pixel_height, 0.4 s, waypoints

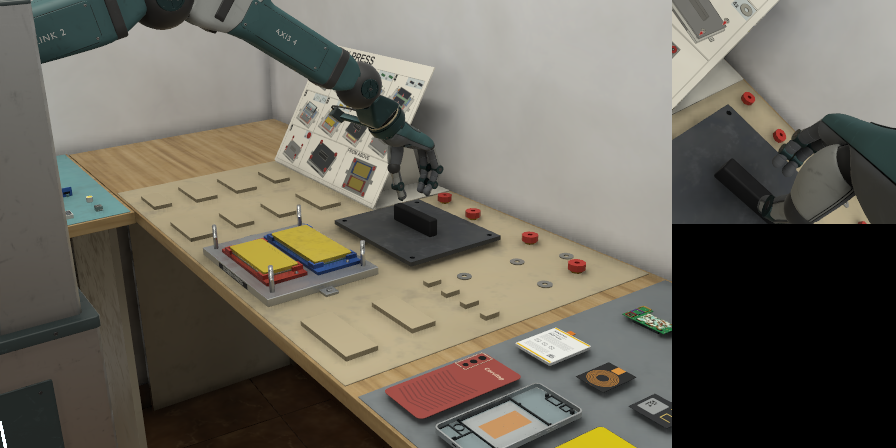R 121 480 1390, 3 100 -2, 85 -1 53, 33, tips 15 23 124, 24 70 125, 6 71 125. Base. Camera 568, -1 36 93, 100 3 0

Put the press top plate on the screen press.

R413216038500500499502t500500500i500501500m500500500 B500500500
